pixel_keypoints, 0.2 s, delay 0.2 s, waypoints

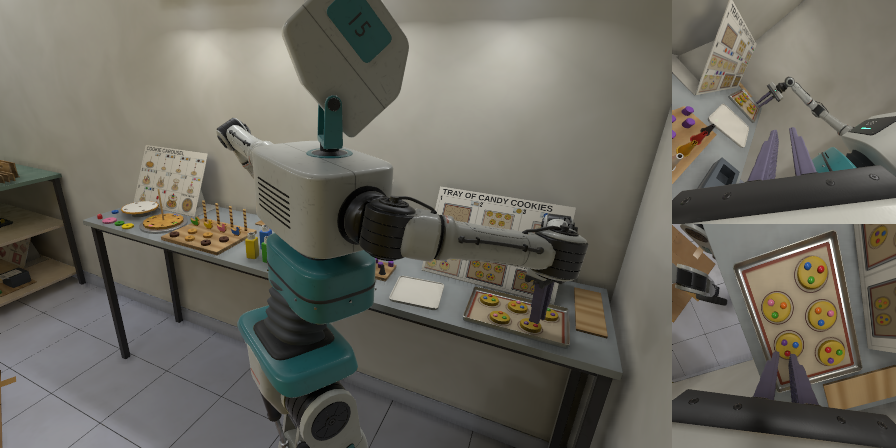R 543 248 1090, 0 93 37, 80 -22 56, 18. L 17 1 1296, 79 24 -56, -27 -68 -68, 21. Base. Camera 688, 1 -93 -38

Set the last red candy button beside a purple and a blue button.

R701559457684628448699614469 L476486500503492500506505500 B500500500
